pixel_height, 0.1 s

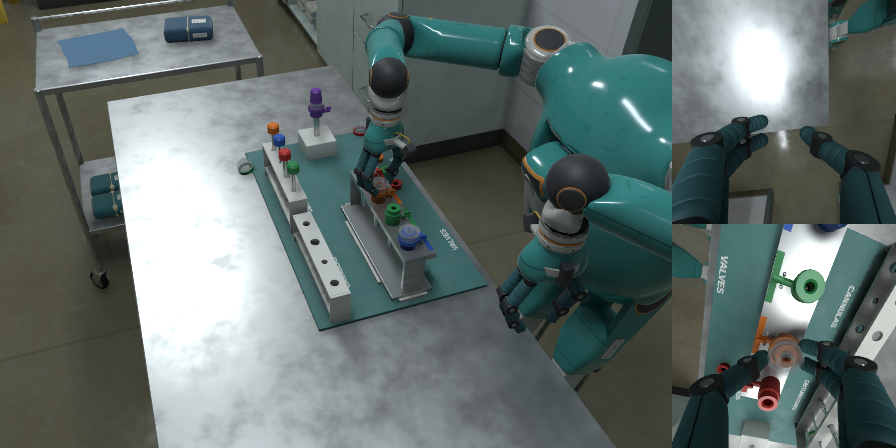R 90 788 1041, -2 100 -1, -77 -2 -64, 31, tips 0 -24 145, 12 24 146, -12 24 147. L 284 694 602, -1 100 -1, 99 1 14, 34, tips 0 26 145, 12 -25 147, -12 -25 146. Base. Camera 945, 0 65 76, 100 0 0

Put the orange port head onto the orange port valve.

R380181156500558500485t500510498i500491498m500490497 L534314251500500500499i500500500m500500500 B500500500
